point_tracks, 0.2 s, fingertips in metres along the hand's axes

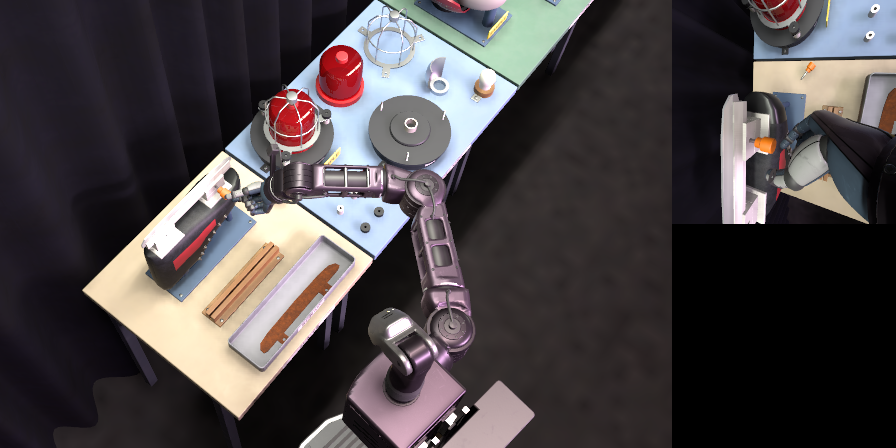R -229 -58 1888, -96 19 19, 21 12 97, 19, tips 13 17 105, 13 62 106, 5 36 62, -9 34 55, -18 33 50. Base. Camera 1922, 4 -45 -89
0: (283.6, 186.0, 1.865)
1: (229.4, 195.5, 1.869)
2: (235.3, 198.2, 1.907)
3 thumb: (0.013, 0.017, 0.105)
4 index: (0.013, 0.062, 0.106)
5 middle: (0.005, 0.036, 0.062)
6 ring: (-0.009, 0.034, 0.055)
7 little: (-0.018, 0.033, 0.050)
base: (0.000, 0.000, 0.000)

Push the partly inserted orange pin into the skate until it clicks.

0: (277.8, 183.1, 1.861)
1: (223.4, 191.6, 1.865)
2: (229.4, 194.3, 1.903)
6 ring: (-0.009, 0.034, 0.056)
7 little: (-0.018, 0.033, 0.049)
